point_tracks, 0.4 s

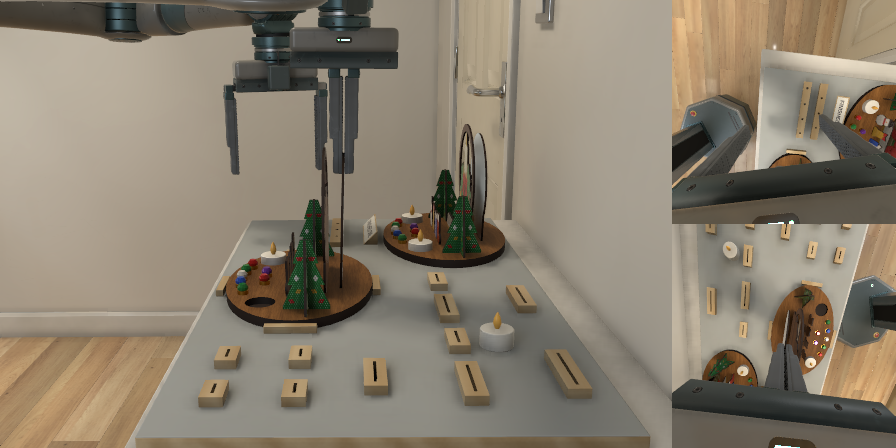R 9 -77 964, 0 97 24, -100 -1 2, 2. L -94 -97 1240, 1 97 25, 97 -7 22, 128. Camera 343, -2 -97 -24
0: (343.1, 65.2, 0.935)
1: (351.3, 162.2, 0.964)
2: (333.7, 162.1, 0.964)
10: (274.6, 88.3, 1.211)
11: (321.4, 160.7, 1.257)
12: (231.5, 165.5, 1.224)

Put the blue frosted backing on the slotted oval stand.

0: (338.1, 73.2, 0.937)
1: (347.2, 169.6, 0.966)
2: (331.4, 169.7, 0.966)
10: (274.8, 88.3, 1.211)
11: (321.5, 160.7, 1.257)
12: (231.6, 165.5, 1.224)
